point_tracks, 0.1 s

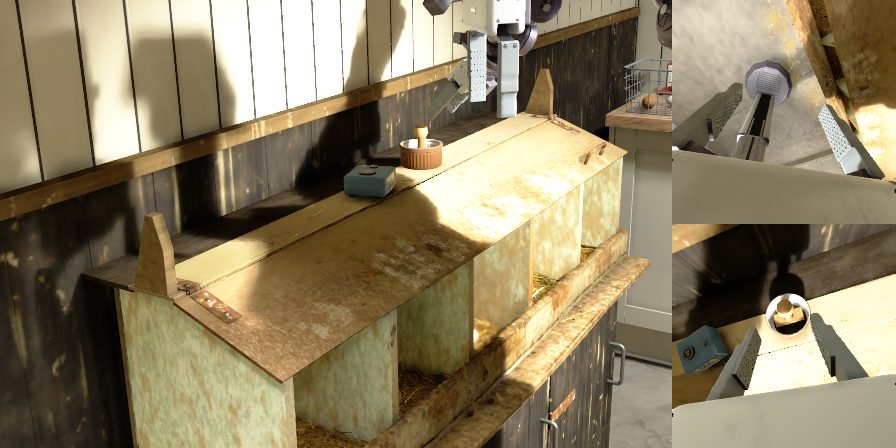R 213 -231 1850, -52 56 64, 62 -27 74, 65. L 199 -160 1166, 4 95 31, -17 -30 94, 104. Camera 854, -4 -95 -31
0: (476.3, 69.7, 1.774)
1: (428.4, 113.0, 1.819)
2: (450.7, 105.7, 1.882)
10: (491.3, 2.4, 1.129)
11: (475.0, 90.3, 1.225)
12: (507.0, 107.0, 1.108)

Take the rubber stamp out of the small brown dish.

0: (473.2, 73.7, 1.782)
1: (426.6, 116.4, 1.830)
2: (446.5, 109.4, 1.887)
10: (491.4, 2.3, 1.129)
11: (475.0, 90.2, 1.225)
12: (506.9, 107.0, 1.108)
